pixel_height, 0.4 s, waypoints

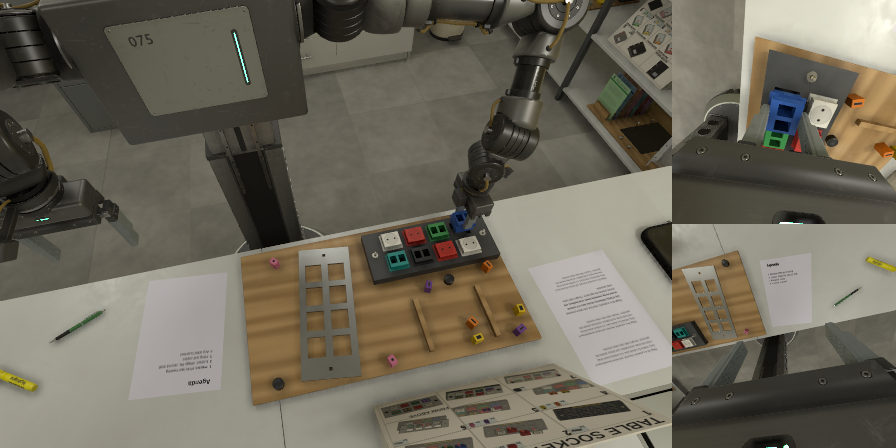R -402 506 303, 0 100 0, -98 0 -20, 110. L 293 845 564, 0 100 0, 21 -1 -98, 39. Base. Camera 935, -4 84 55, 100 4 0

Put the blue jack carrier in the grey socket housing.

R091244428 L462218080501501501490 B500500500
